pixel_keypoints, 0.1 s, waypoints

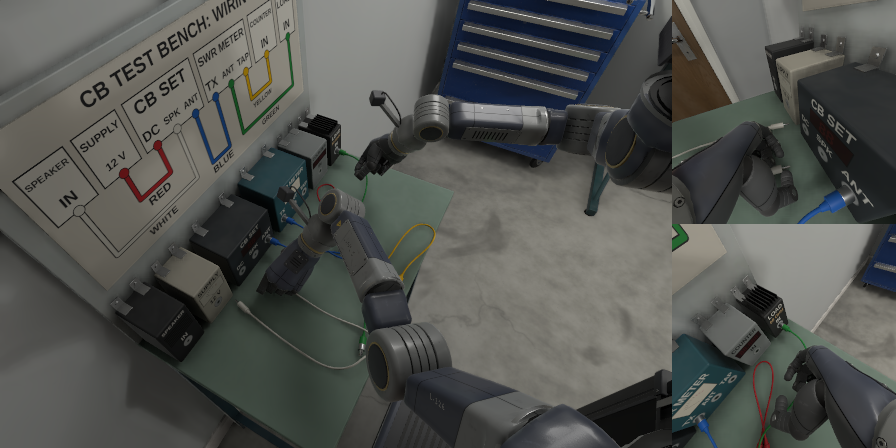R 45 -114 901, -63 69 36, 6 -43 90, 12, tips 17 28 106, 17 66 108, 6 43 74, -10 40 66, -21 39 60. L -139 115 833, -38 34 86, 52 -69 51, 10, tips 18 -29 106, 18 -65 108, 6 -44 74, -10 -40 66, -21 -39 60. Base. Camera 1602, -1 -60 -80

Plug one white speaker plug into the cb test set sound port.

R552368500518430496518423503t500501500i500500500m500500500r500500499l500500500 L460554480449566484438586480t500500501i500500500m500500500r500500500l500500500 B500500500
